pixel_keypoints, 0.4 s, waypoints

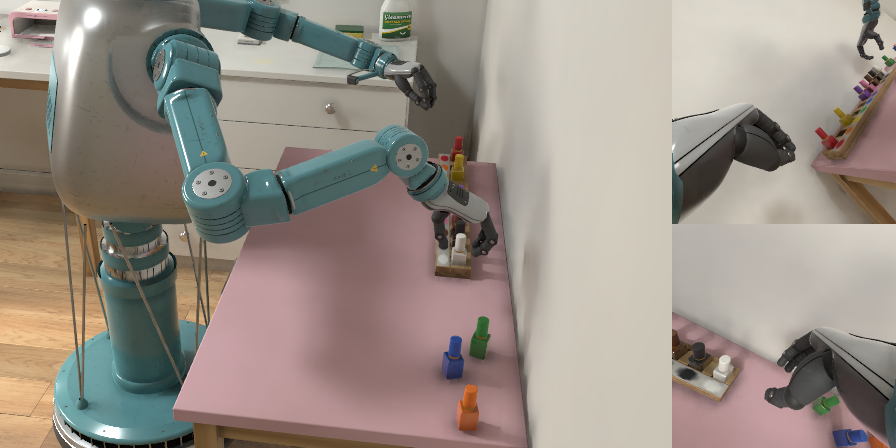R 207 31 1312, 3 70 71, 98 13 -17, 38, tips 15 20 124, 21 73 125, 4 74 125. L 214 -285 1876, 49 87 -6, -53 35 77, 0, tips 14 -43 124, 21 -53 125, 4 -49 125. Base. Camera 1560, 3 -86 -51

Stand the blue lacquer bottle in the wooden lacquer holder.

R631512403605615386639612398t500500500m500500500 Lt499498499i499502499m500501500 B500500500
